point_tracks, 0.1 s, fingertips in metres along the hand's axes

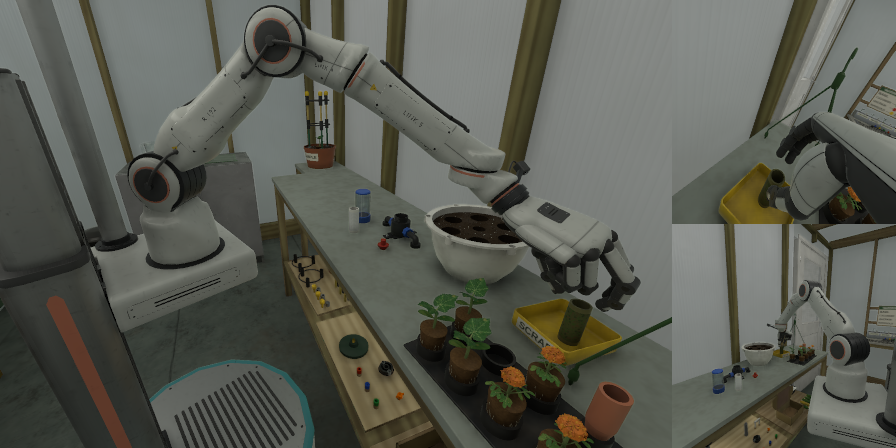R 438 118 550, 37 88 31, 49 10 -87, 51, tips 21 30 176, 34 102 178, 9 102 178, -15 58 86, -32 57 78. Base. Camera 455, -2 -91 -41
0: (571.4, 230.9, 0.513)
1: (558.2, 283.9, 0.580)
2: (605.2, 295.3, 0.519)
3 thumb: (0.021, 0.030, 0.176)
4 index: (0.034, 0.102, 0.178)
5 middle: (0.009, 0.102, 0.178)
6 ring: (-0.015, 0.058, 0.086)
7 little: (-0.032, 0.057, 0.078)
base: (0.000, 0.000, 0.000)

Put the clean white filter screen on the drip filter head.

0: (578.9, 201.2, 0.494)
1: (564.3, 259.5, 0.562)
2: (613.4, 268.1, 0.501)
3 thumb: (0.021, 0.031, 0.176)
4 index: (0.034, 0.102, 0.177)
6 ring: (-0.014, 0.056, 0.091)
7 little: (-0.030, 0.056, 0.082)
